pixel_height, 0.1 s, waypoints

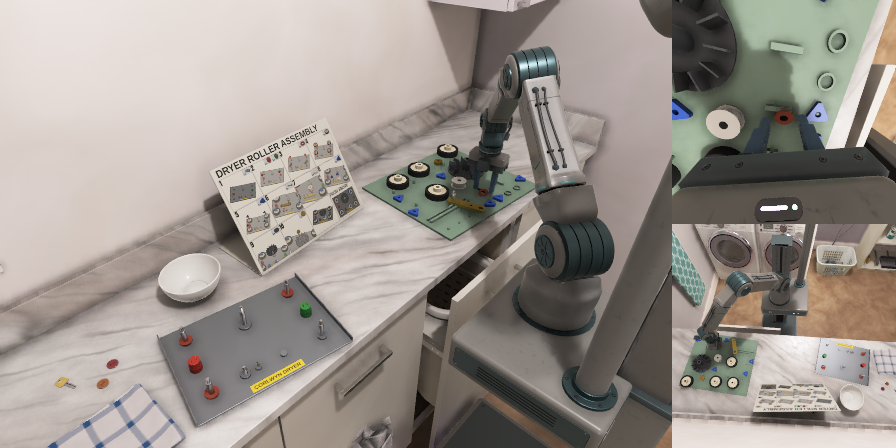R 441 783 1258, 1 100 0, 79 -1 -62, 41. Base. Camera 821, -2 59 81, 100 4 0

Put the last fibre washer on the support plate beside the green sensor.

R482190023500499500500 B501500500
